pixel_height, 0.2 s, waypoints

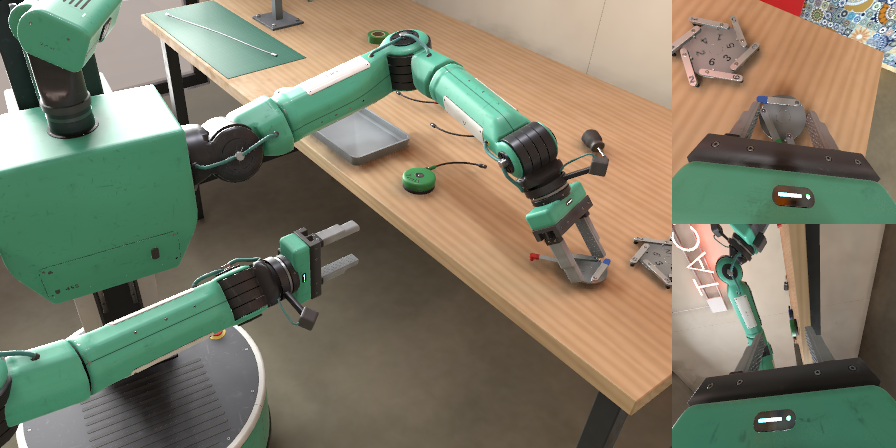R 23 669 816, 81 1 58, 0 100 -1, 60. L 406 679 782, 49 75 -45, -68 1 -73, 69. Camera 703, 0 61 79, 100 0 0

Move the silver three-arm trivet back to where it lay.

R349244035501499500500 L590266018500500499490
